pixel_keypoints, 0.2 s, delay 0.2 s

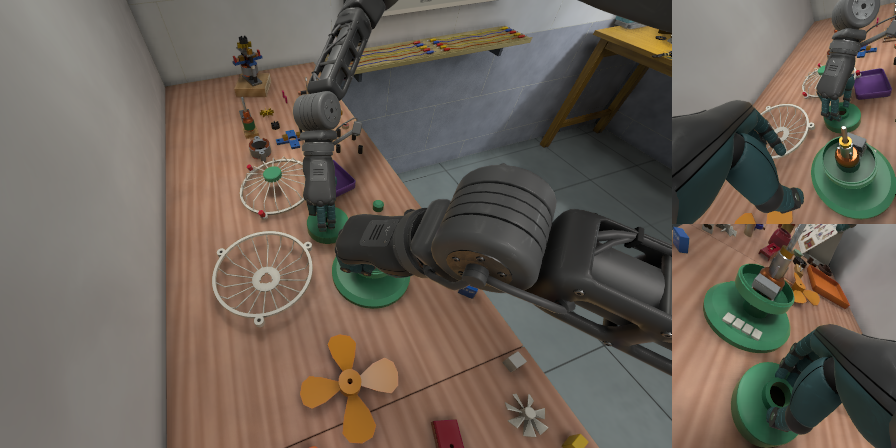R -19 -17 696, 2 64 77, -1 77 -64, 33, tips 15 22 124, 24 70 125, 6 70 125, -10 42 56. L 54 54 438, 12 50 86, 89 33 -31, 28, tips 15 -17 124, 15 -77 125, 7 -44 74, -10 -41 66. Base. Camera 560, -1 -64 -76

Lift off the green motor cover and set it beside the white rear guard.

R488427499491479493490497506t501516496i499492498m500492497r500500500 L547376709557484624523480600t500500500i500499500m500500499r500500500 B500500500
